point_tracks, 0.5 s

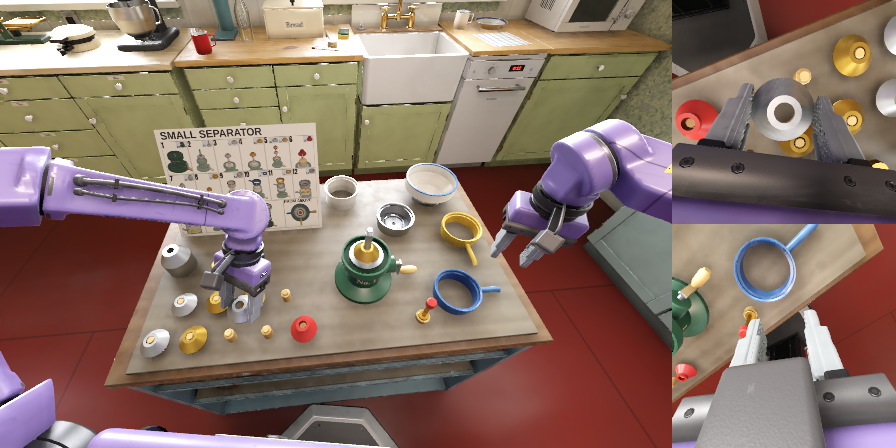R 323 54 489, 0 65 76, 91 31 -27, 40. L -194 169 535, -20 88 43, -89 -34 29, 57. Base. Camera 642, 0 -65 -76
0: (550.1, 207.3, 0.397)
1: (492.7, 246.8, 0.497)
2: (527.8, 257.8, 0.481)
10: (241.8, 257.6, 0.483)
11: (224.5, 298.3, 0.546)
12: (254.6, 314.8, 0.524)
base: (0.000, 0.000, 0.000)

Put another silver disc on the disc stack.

0: (550.3, 207.5, 0.397)
1: (492.8, 246.9, 0.497)
2: (527.9, 258.0, 0.481)
10: (287.9, 202.5, 0.468)
11: (277.7, 262.0, 0.514)
12: (312.2, 259.1, 0.519)
